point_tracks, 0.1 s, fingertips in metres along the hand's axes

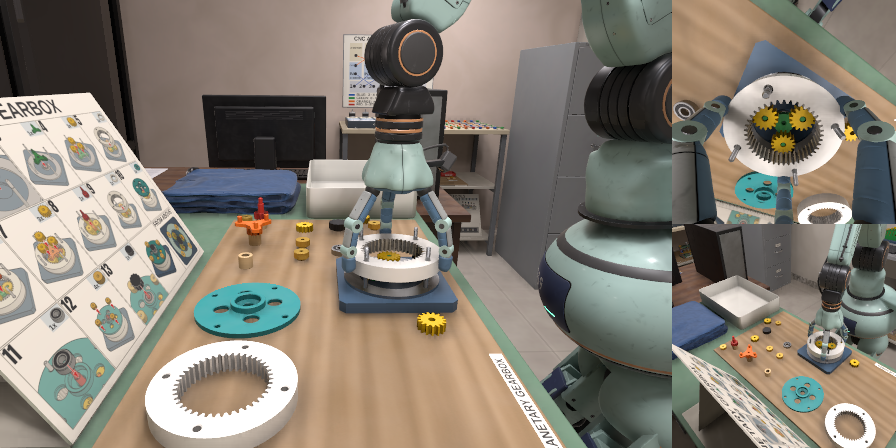R 78 36 606, -1 95 31, 4 31 -95, 126, tips 0 -71 148, 61 36 149, -62 36 148. Base. Camera 288, 1 -95 -31
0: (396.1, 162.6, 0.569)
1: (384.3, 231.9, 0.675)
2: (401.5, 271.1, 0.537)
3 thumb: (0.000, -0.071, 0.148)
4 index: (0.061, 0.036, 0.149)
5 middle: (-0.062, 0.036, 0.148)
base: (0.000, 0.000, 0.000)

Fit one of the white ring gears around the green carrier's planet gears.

0: (396.0, 166.4, 0.571)
1: (384.9, 236.6, 0.670)
2: (400.2, 272.4, 0.545)
3 thumb: (0.000, -0.056, 0.150)
4 index: (0.040, 0.023, 0.150)
5 middle: (-0.040, 0.023, 0.151)
